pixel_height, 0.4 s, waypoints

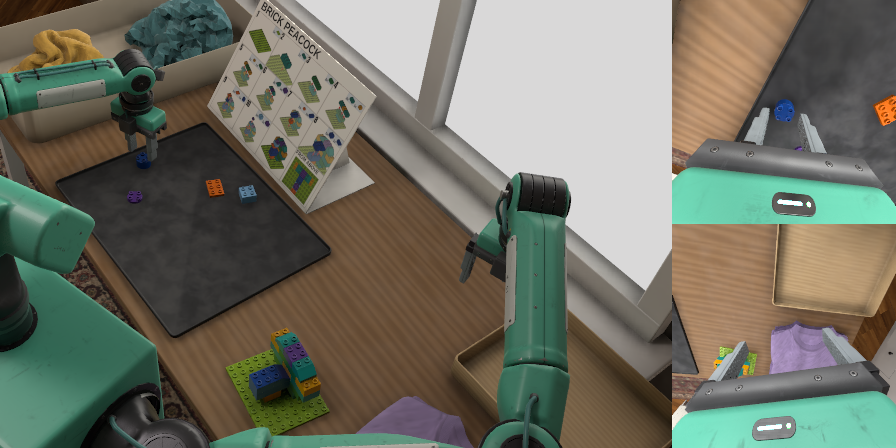R 352 946 766, 0 100 0, 81 0 -58, 110. L -310 1178 1294, 0 100 0, 87 0 -50, 43. Camera 1225, 7 73 68, 100 -10 0

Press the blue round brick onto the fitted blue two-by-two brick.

R498292279 L143158022500499500500
